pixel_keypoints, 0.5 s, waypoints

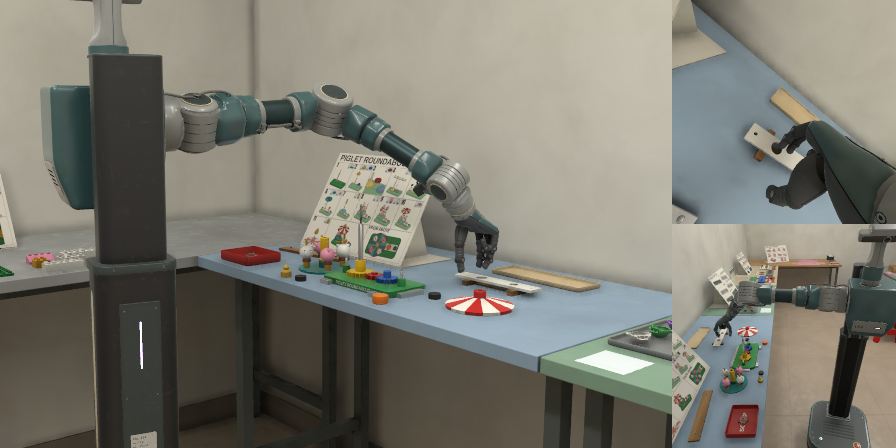R 307 91 1863, -1 99 15, 77 -9 64, 56, tips 15 11 125, 24 82 126, 6 82 125, -10 40 66, -22 39 60. Base. Camera 424, 0 -99 -15

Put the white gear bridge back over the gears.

R662486498649568497672560499t500500500i500500500m500500500r500500500l500500500 B500500500
